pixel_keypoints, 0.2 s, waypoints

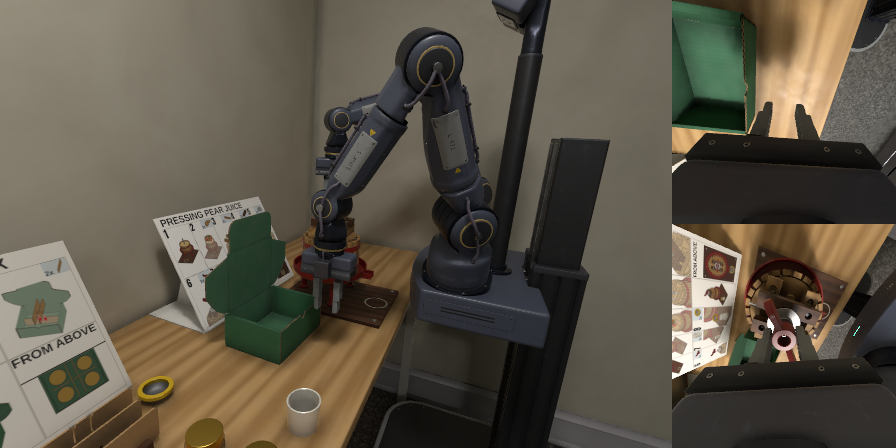R -6 -70 1021, -5 97 25, 100 4 5, 33. L -20 177 771, -5 97 24, 93 13 -34, 32. Base. Camera 482, 6 -97 -24

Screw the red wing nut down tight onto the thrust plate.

R499401499493462500500464499 L493541498501622499479615499 B500500500
